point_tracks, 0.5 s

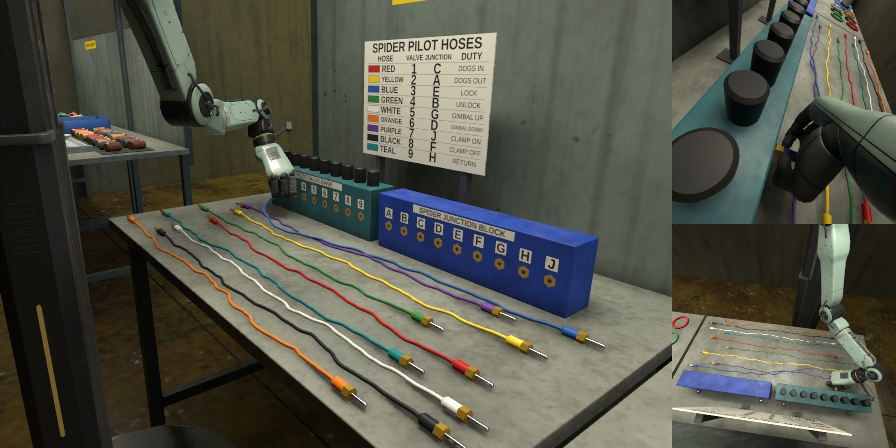R -152 -78 1511, 4 85 52, 47 44 -77, 3, tips 21 40 128, 25 70 131, 8 54 76, -14 51 67. Base. Camera 415, 0 -96 -29
0: (280.2, 159.9, 1.449)
1: (282.6, 195.3, 1.520)
2: (285.6, 198.4, 1.502)
3: (0.021, 0.040, 0.128)
4: (0.025, 0.070, 0.131)
5: (0.008, 0.054, 0.076)
6: (-0.014, 0.051, 0.067)
base: (0.000, 0.000, 0.000)

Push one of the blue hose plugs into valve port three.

0: (279.1, 159.3, 1.447)
1: (281.2, 194.6, 1.519)
2: (284.8, 198.1, 1.500)
3: (0.022, 0.037, 0.128)
4: (0.024, 0.071, 0.131)
